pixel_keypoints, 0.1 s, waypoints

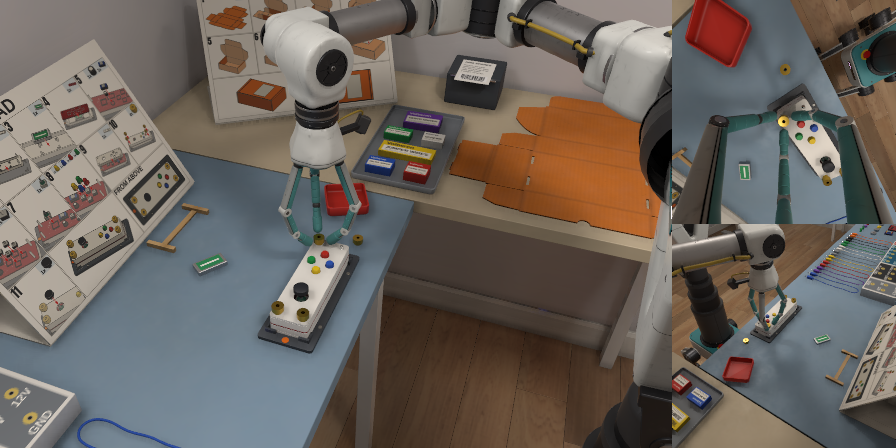R -27 16 969, 0 79 62, 12 62 -78, 25, tips 0 -19 199, 17 10 199, -16 9 199. Base. Camera 1470, 1 -78 -62

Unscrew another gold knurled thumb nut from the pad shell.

R481421502489506497474526506t500502500i498499500m502499500 B500500500
